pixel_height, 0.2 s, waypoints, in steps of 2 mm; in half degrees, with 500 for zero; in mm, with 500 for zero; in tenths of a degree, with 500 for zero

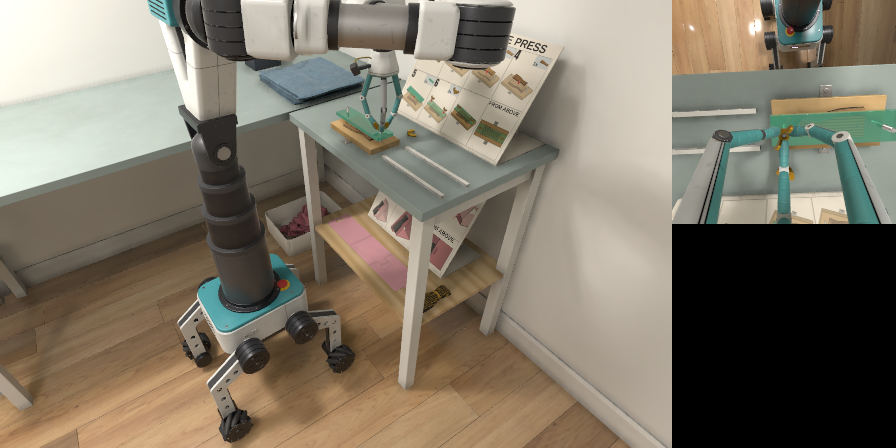R 99 518 1048, 0 100 0, 1 0 100, 12, tips 0 -13 199, 11 7 199, -10 6 199. Base. Camera 1382, -3 63 77, 100 5 0

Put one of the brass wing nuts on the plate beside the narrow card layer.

R381126431500500500488t500506499i493492497m505495498 B500500500
